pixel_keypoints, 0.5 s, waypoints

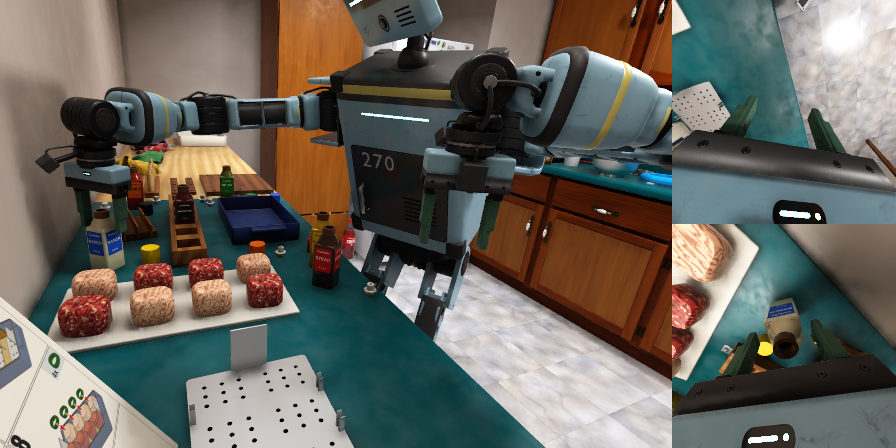R -473 -2 760, -9 94 33, -96 -17 21, 72. L 170 19 541, -7 94 33, 99 10 -7, 72. Base. Camera 378, 7 -94 -32

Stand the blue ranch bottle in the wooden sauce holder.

R264429511282518514259511507 L631394500 B500500500
